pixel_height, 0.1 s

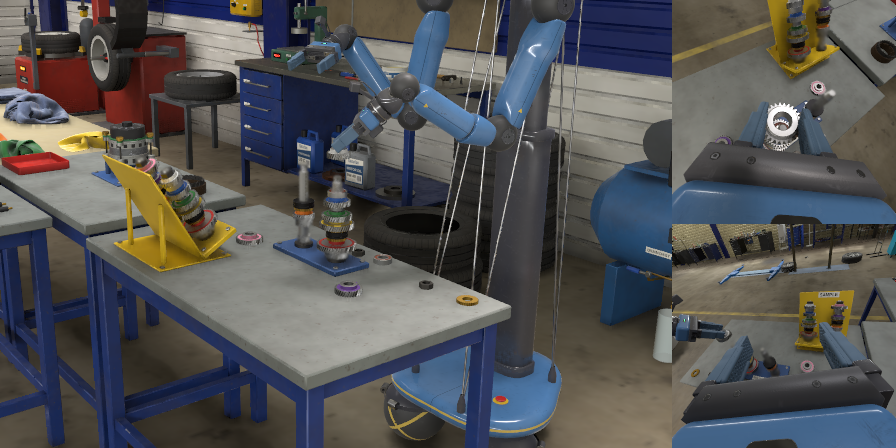R -84 321 2579, -52 31 -80, -84 0 55, 94. L 13 477 2230, -74 67 7, 10 0 100, 43. Base. Camera 815, 0 30 95, 100 -1 0

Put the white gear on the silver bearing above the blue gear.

R305065494 L337147327500501500490 B500500500
